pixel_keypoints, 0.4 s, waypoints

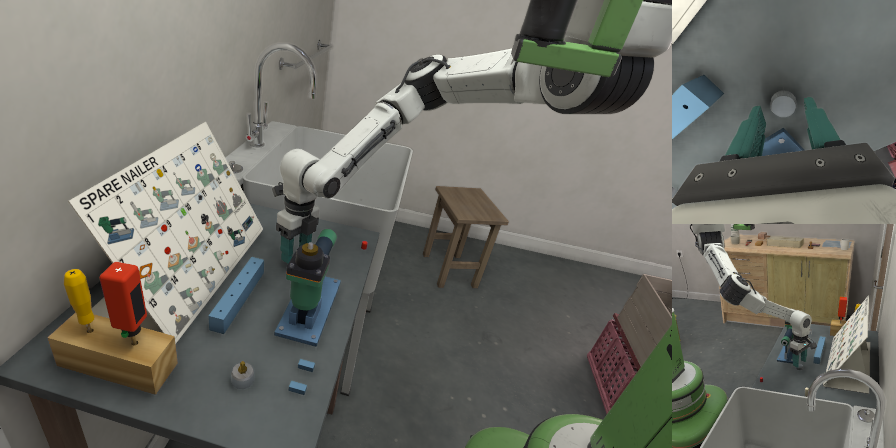R -99 70 1050, -11 85 52, 64 -34 69, 50. Base. Camera 657, 11 -85 -52

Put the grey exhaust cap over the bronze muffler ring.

R462491511449560510468544510 B500500500
